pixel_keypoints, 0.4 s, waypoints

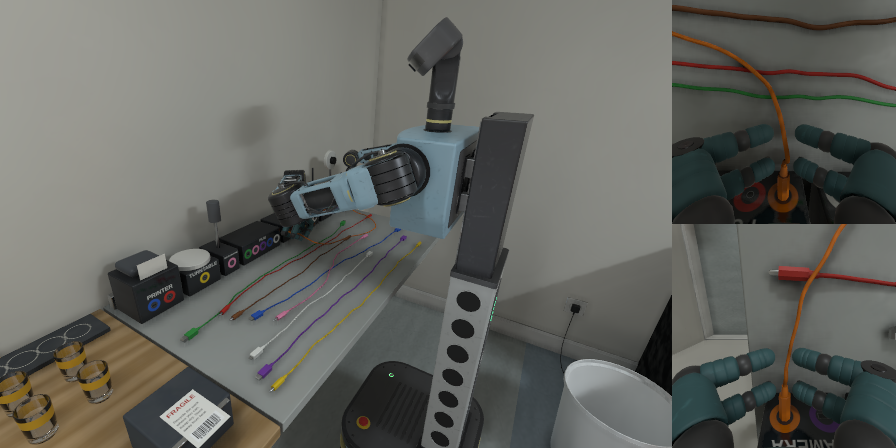R 74 -71 1539, 3 93 36, -52 33 -79, 14, tips 19 -15 109, 19 15 109, -19 15 109, -19 -16 109. L -129 58 1235, 4 93 36, -52 33 -79, 17, tips 19 17 109, 19 -17 109, -19 -16 109, -19 17 109. Base. Camera 566, 2 -92 -40

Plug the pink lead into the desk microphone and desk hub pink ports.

R518431482521469484515473479t500495500i500505500m500505500r500495500 L462471474462524470468516480t500503500i500497500m500496500r500503500 B500500500
